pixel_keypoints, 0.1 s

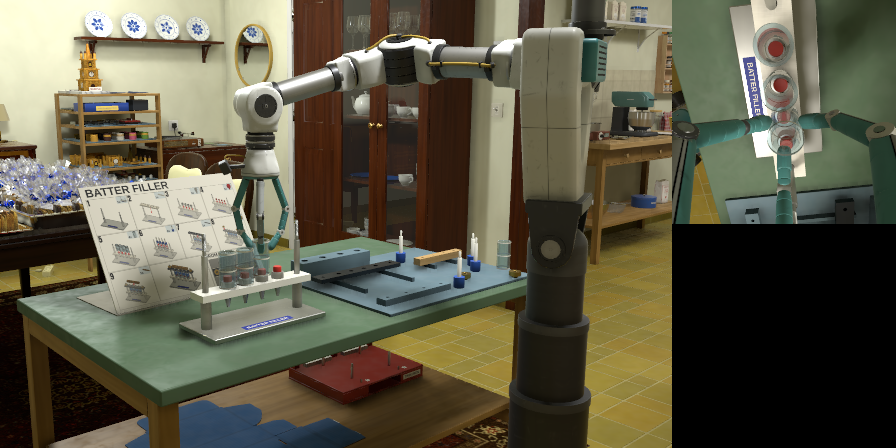R -156 46 1575, -1 98 20, -8 -20 98, 30, tips 0 -20 199, 19 12 199, -19 11 199. Base. Camera 507, 0 -98 -19

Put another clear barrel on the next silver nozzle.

R424453501425541506425535497t500509497i485493495m515493496 B500500500
